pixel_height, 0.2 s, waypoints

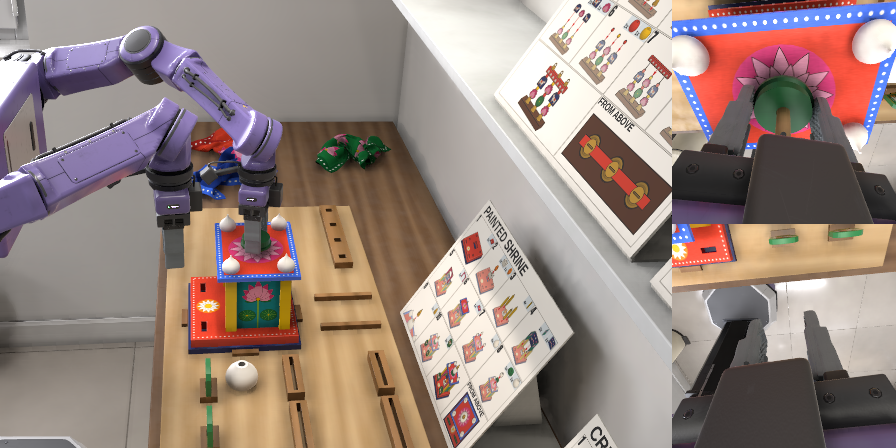R -213 713 1134, 1 100 -1, 24 -1 -97, 39. L -100 818 1366, 0 100 0, -11 0 -99, 56. Base. Camera 1012, 3 50 87, 100 -6 0

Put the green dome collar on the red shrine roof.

R172251299 L255242183500500500490 B500500500
